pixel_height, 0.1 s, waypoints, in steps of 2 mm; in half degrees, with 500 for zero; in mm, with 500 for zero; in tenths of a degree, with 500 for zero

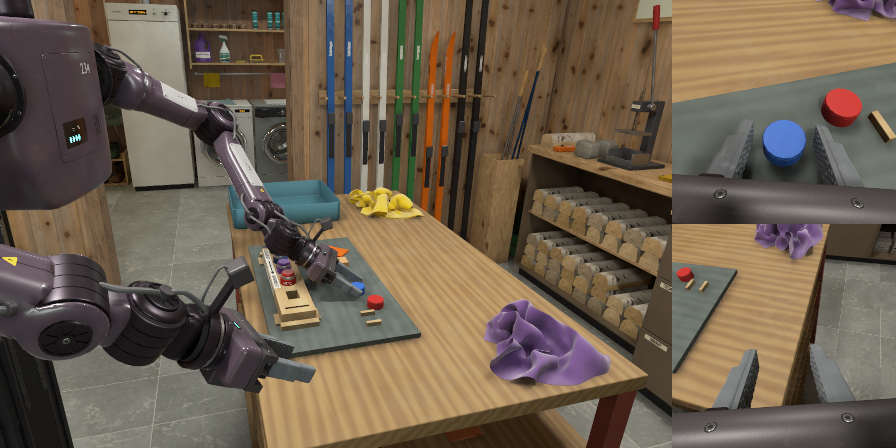R -50 381 491, 68 57 46, 56 1 -83, 45. L 55 523 955, 83 55 -7, -8 0 -100, 53. Base. Camera 1414, 0 36 93, 100 -1 0

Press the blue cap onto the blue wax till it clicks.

R293359517 L356285446500500500460 B500500500
